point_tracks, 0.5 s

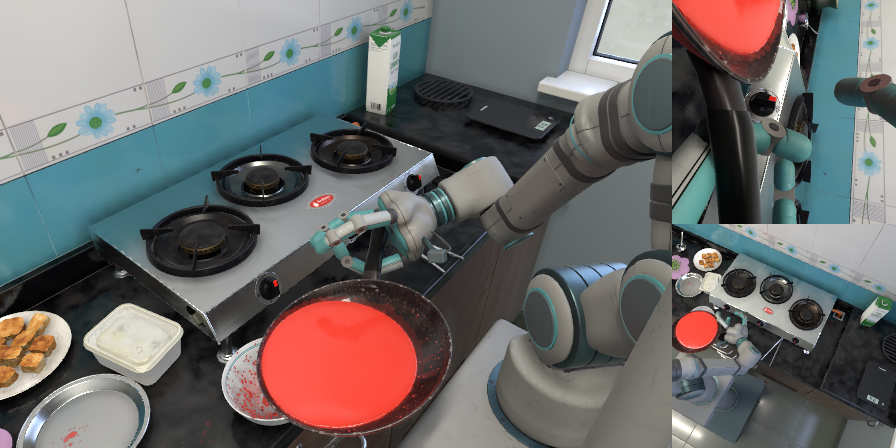R -8 57 830, -90 43 -8, -42 -90 -10, 66, tips 0 13 152, 50 29 179, -50 29 179. Camera 696, 1 -80 -60
0: (396.1, 226.3, 0.840)
1: (341.0, 281.9, 0.834)
2: (318.6, 234.1, 0.826)
3: (0.000, 0.013, 0.152)
4: (0.050, 0.029, 0.179)
5: (-0.050, 0.029, 0.179)

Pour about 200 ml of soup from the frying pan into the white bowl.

0: (396.7, 226.1, 0.839)
1: (343.1, 284.0, 0.829)
2: (318.5, 232.9, 0.825)
3: (0.000, 0.021, 0.145)
4: (0.049, 0.029, 0.179)
